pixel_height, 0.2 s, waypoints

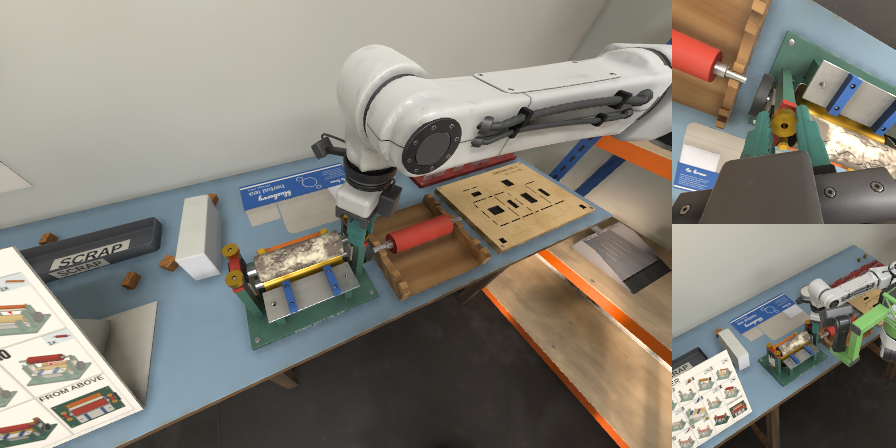R 44 314 245, 0 100 0, -52 0 -85, 25. Base. Head -25 50. Camera 476, 0 76 64, 100 0 0

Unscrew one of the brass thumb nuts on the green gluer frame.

R360232161500457500509 B500501500
